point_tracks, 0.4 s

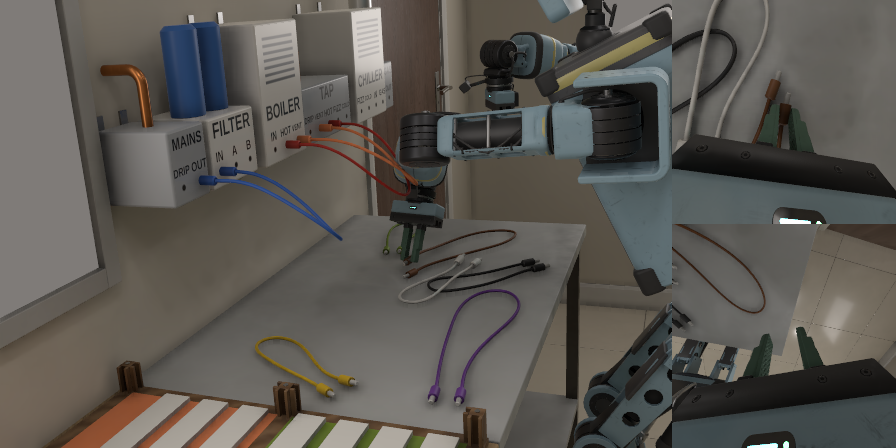R 415 -218 2021, 7 96 27, -5 -27 96, 35. L 165 72 1790, -18 98 -11, -84 -9 53, 15. Base. Camera 613, -7 -96 -28
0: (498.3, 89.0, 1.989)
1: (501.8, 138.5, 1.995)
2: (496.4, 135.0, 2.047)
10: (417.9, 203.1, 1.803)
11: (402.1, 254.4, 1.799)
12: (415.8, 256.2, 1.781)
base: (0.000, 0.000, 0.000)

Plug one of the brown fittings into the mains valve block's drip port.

0: (498.4, 89.0, 1.988)
1: (501.9, 138.5, 1.994)
2: (496.5, 135.0, 2.047)
10: (443.7, 190.8, 1.713)
11: (428.5, 244.8, 1.721)
12: (435.8, 246.4, 1.707)
